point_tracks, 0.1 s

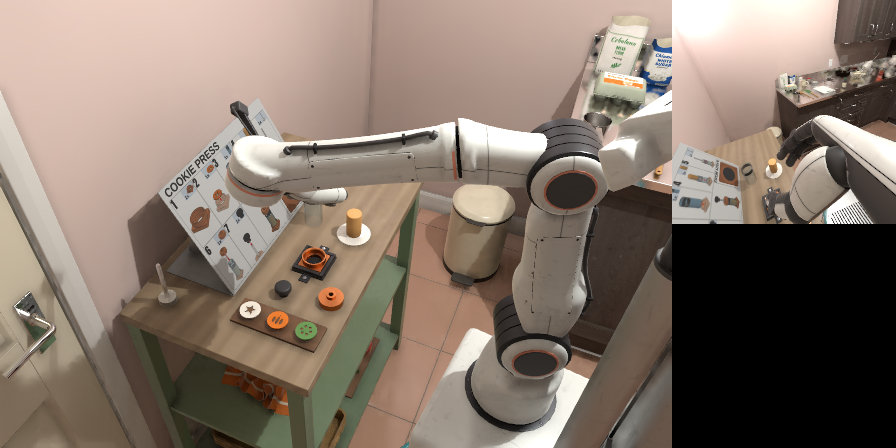R -68 -87 1120, -28 18 94, 90 -29 32, 56, tips 21 28 177, 34 105 178, 9 105 178, -14 57 94, -30 55 85. Base. Camera 1057, 0 -73 -68
0: (314.8, 159.7, 1.007)
1: (280.6, 182.7, 1.108)
2: (317.4, 172.3, 1.132)
3: (0.021, 0.028, 0.177)
4: (0.034, 0.105, 0.178)
5: (0.009, 0.105, 0.178)
6: (-0.014, 0.057, 0.094)
7: (-0.030, 0.055, 0.085)
base: (0.000, 0.000, 0.000)

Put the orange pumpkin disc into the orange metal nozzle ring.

0: (304.5, 178.6, 1.035)
1: (275.7, 214.6, 1.126)
2: (310.7, 201.5, 1.155)
3: (0.022, 0.028, 0.177)
4: (0.034, 0.106, 0.178)
5: (0.009, 0.104, 0.178)
6: (-0.014, 0.057, 0.093)
7: (-0.030, 0.055, 0.084)
